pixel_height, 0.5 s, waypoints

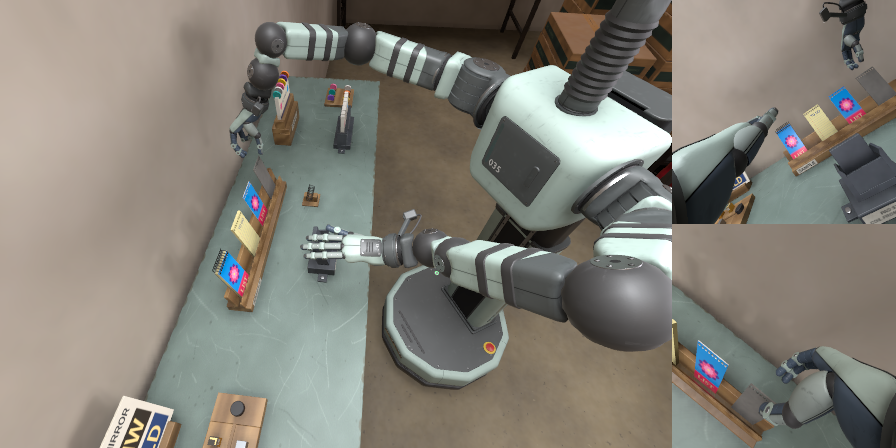R -226 576 675, 21 94 -28, -96 25 11, 37, tips 13 14 105, 20 64 105, 5 64 105, -8 34 56. L 5 600 375, -49 83 26, 87 49 8, 25, tips 47 -87 62, 22 -120 81, 3 -129 86, -15 -122 82. Base. Camera 758, 0 80 60, 100 0 0

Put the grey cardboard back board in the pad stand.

R254161145499500495484t500509500i500492500m500490500r500500500 L338252158t500500500i500500500m500501501r500500499 B500500500
